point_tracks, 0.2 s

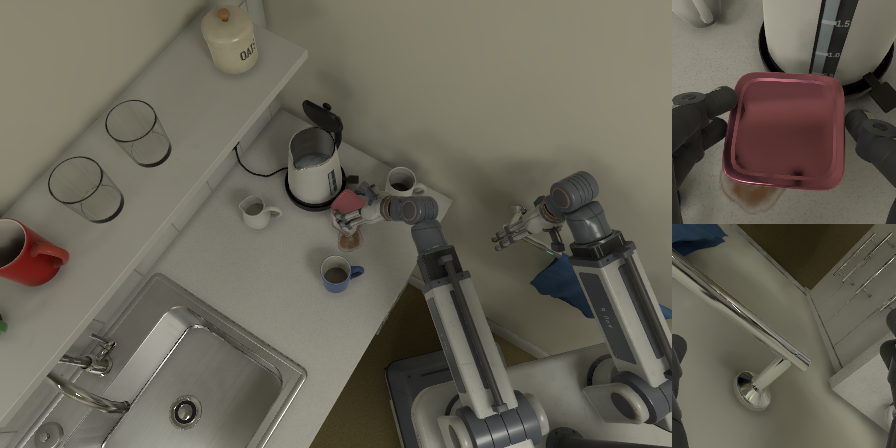R 466 29 1127, 0 38 92, -97 21 -8, 126, tips 0 -75 146, 12 74 147, -12 74 147. L 33 -51 1216, -62 -8 78, 58 -72 38, 74, tips 0 49 145, 12 -38 146, -12 -46 147. Camera 2137, 0 -38 -93
0: (546.3, 215.6, 1.016)
1: (553.7, 228.7, 1.133)
2: (497.4, 241.3, 1.121)
3: (0.000, -0.075, 0.146)
4: (0.012, 0.074, 0.147)
5: (-0.012, 0.074, 0.147)
10: (379.2, 206.2, 1.122)
11: (357.7, 191.5, 1.234)
12: (337.4, 216.5, 1.197)
13: (0.000, 0.049, 0.145)
14: (0.012, -0.038, 0.146)
15: (-0.012, -0.046, 0.147)

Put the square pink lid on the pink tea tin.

10: (379.2, 206.2, 1.122)
11: (356.1, 193.5, 1.231)
12: (339.0, 214.5, 1.201)
13: (0.000, 0.043, 0.146)
14: (0.012, -0.036, 0.146)
15: (-0.012, -0.037, 0.147)
